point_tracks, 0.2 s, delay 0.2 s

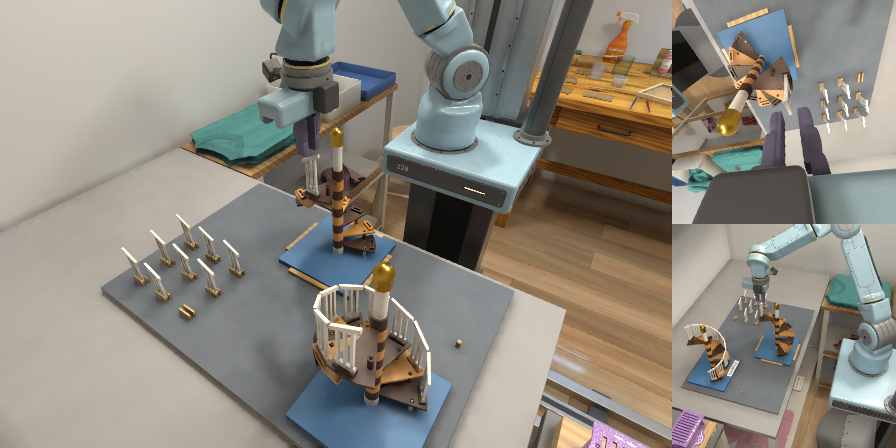R -37 -123 570, 1 77 64, -61 51 -60, 14. Base. Camera 566, -1 -77 -64
0: (305.0, 57.4, 0.494)
1: (317.4, 136.9, 0.580)
2: (302.6, 145.4, 0.560)
base: (0.000, 0.000, 0.000)

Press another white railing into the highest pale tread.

0: (276.8, 52.2, 0.493)
1: (295.2, 133.8, 0.576)
2: (274.7, 139.3, 0.563)
